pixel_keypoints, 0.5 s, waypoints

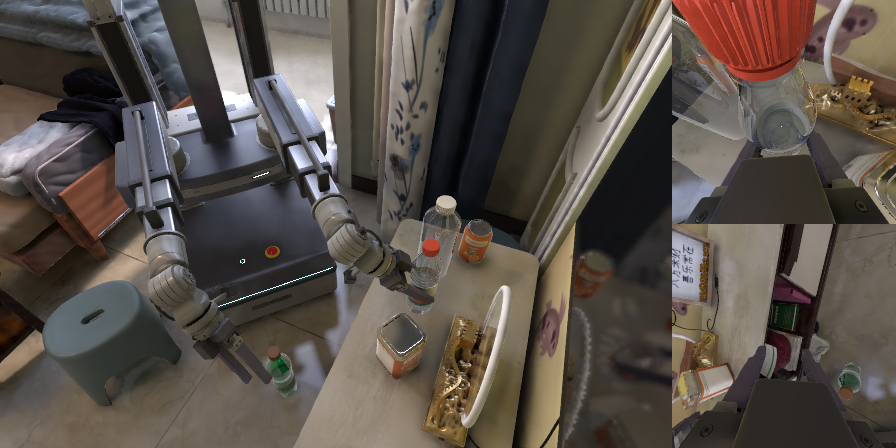R -156 295 750, 53 78 33, -74 24 63, 52. L 194 137 851, 72 42 56, 9 74 -67, 53. Camera 809, -4 -67 -74

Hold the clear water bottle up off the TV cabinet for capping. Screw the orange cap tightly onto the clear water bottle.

R380662501430726500408725500 L552563500593621489582564510
